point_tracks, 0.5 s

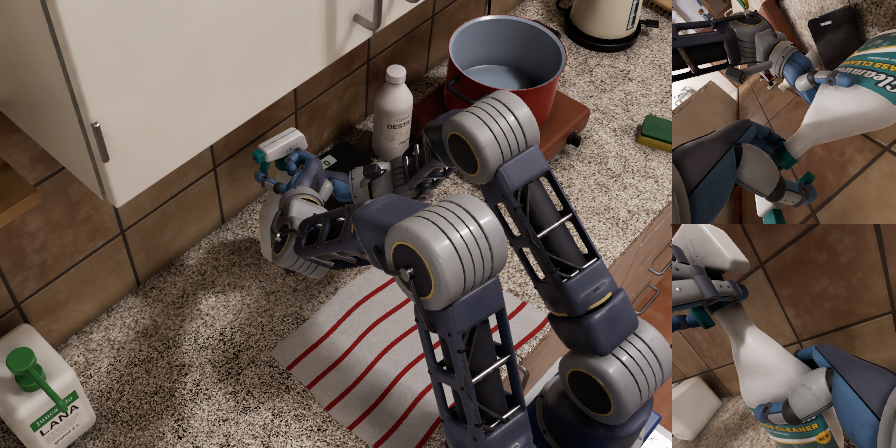R -83 -31 1426, -76 62 -22, -63 -61 48, 50, tips 12 7 105, 17 69 105, 3 70 105, -11 70 102. L -89 -93 1330, -67 -43 61, -74 51 -45, 40, tips 13 -2 105, 13 -72 106, 5 -36 62, -8 -34 55. Camera 2151, 1 -63 -78
0: (339.7, 162.2, 1.452)
1: (298.7, 217.0, 1.409)
2: (273.9, 192.5, 1.443)
3: (0.012, 0.007, 0.105)
4: (0.017, 0.069, 0.105)
5: (0.003, 0.070, 0.105)
6: (-0.011, 0.070, 0.102)
10: (329.2, 195.5, 1.257)
11: (264.3, 173.4, 1.317)
12: (293.3, 155.4, 1.344)
13: (0.013, -0.002, 0.105)
14: (0.013, -0.072, 0.106)
15: (0.005, -0.036, 0.062)
16: (-0.008, -0.034, 0.055)

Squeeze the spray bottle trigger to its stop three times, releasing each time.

0: (339.7, 161.6, 1.451)
1: (296.1, 213.8, 1.412)
2: (276.5, 194.5, 1.438)
3: (0.018, 0.042, 0.097)
4: (0.017, 0.050, 0.102)
5: (0.004, 0.059, 0.103)
6: (-0.010, 0.066, 0.102)
10: (329.2, 195.5, 1.257)
11: (271.2, 169.2, 1.323)
12: (286.6, 159.6, 1.337)
13: (0.015, -0.049, 0.092)
14: (0.017, -0.029, 0.091)
15: (0.005, -0.036, 0.056)
16: (-0.008, -0.034, 0.051)
